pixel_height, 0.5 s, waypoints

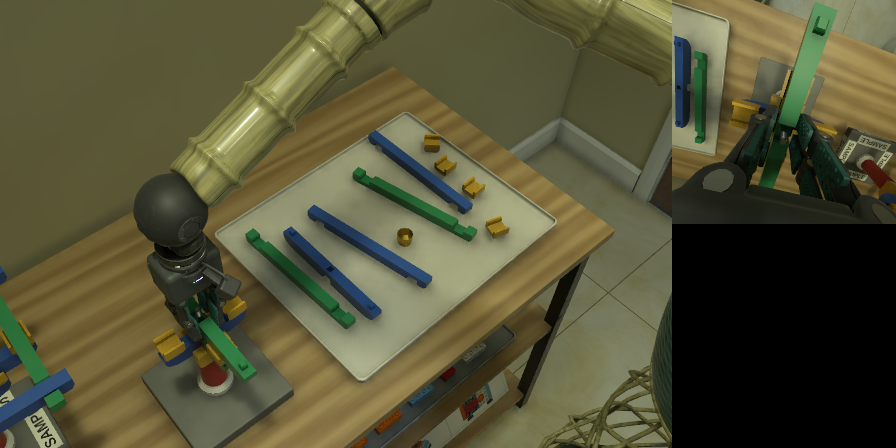R -198 915 580, 0 100 0, -76 0 -65, 27. Base. Camera 1147, 0 78 63, 100 0 0

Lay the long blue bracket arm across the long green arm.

R196308247500500500500 B500500500
